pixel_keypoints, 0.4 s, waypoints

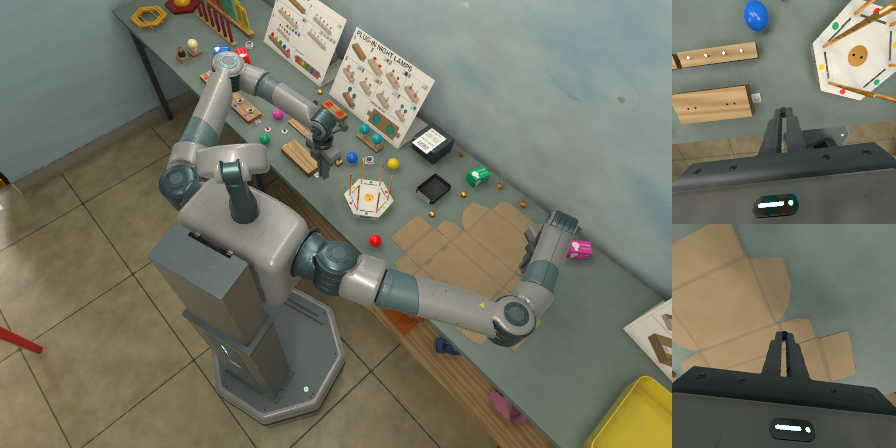R 607 140 1415, -1 52 85, 22 83 -51, 8. L -44 -182 1605, -1 52 85, 68 62 -38, 8. Base. Camera 1364, 1 -52 -85

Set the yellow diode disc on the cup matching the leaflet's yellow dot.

R701537500685560498687567502 L486392500489427501485422499 B507521501
